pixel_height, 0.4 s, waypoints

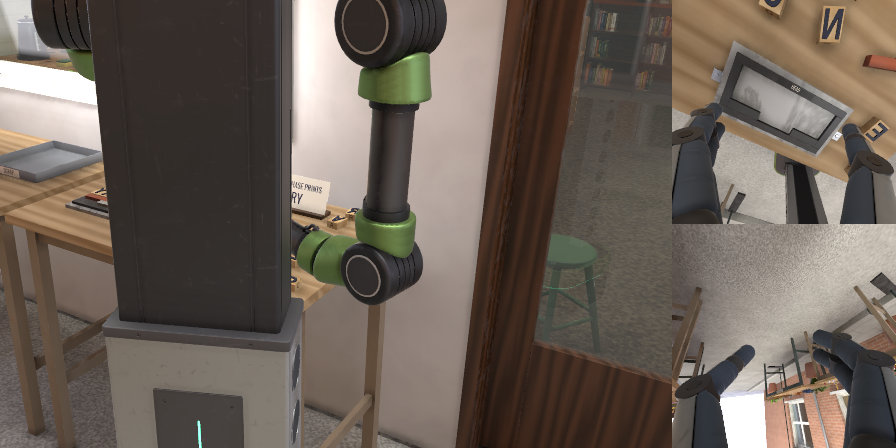R -307 681 1287, -58 81 -12, 8 -10 -99, 64, tips 0 -41 146, 12 40 146, -12 40 146. L -288 654 1704, 1 100 6, 99 0 -11, 126, tips 0 75 145, 12 -74 147, -12 -74 147. Base. Camera 795, 1 39 92, 100 -3 0

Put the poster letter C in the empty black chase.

R174282113500500500501t500500499i500501500m500501500 L215197140500500500500 B572395604
